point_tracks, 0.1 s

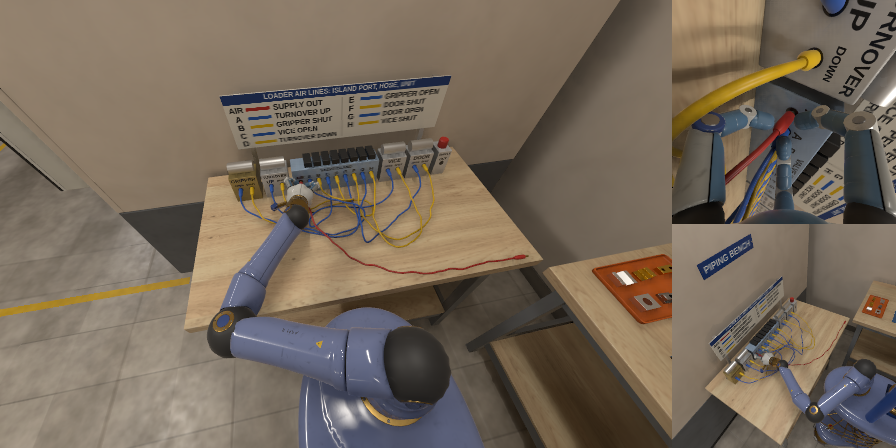R -126 -139 934, -5 -48 87, 19 -86 -47, 25, tips 0 -21 132, 18 11 133, -18 10 133. Base. Head -12 52. Camera 710, 0 -62 -79
0: (298.5, 198.2, 0.829)
1: (300.1, 191.0, 0.945)
2: (301.7, 179.5, 0.924)
3: (0.000, -0.021, 0.132)
4: (0.018, 0.011, 0.133)
5: (-0.018, 0.010, 0.133)
base: (0.000, 0.000, 0.000)
head: (-0.209, 0.907)

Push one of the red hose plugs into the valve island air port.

0: (303.0, 199.0, 0.830)
1: (301.4, 191.4, 0.944)
2: (300.7, 180.0, 0.922)
5: (-0.017, 0.010, 0.133)
